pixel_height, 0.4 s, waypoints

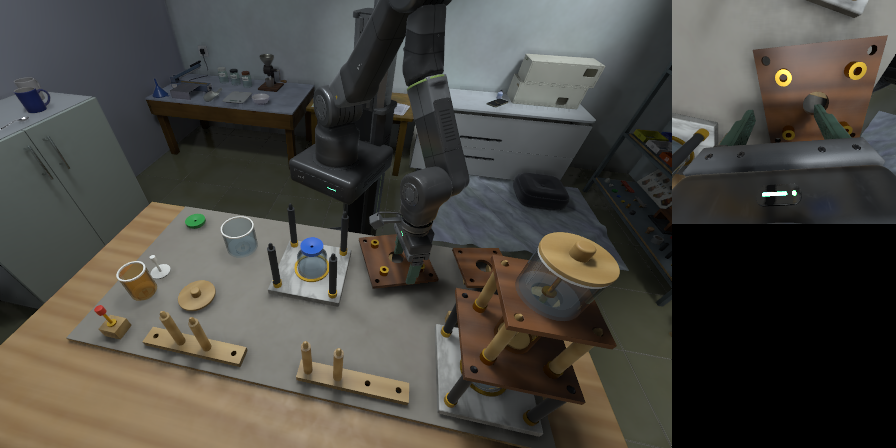R 179 579 492, 0 100 0, -14 0 99, 85. Base. Camera 655, 1 67 74, 100 -2 0

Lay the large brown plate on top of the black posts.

R402270047500500500500 B500500500
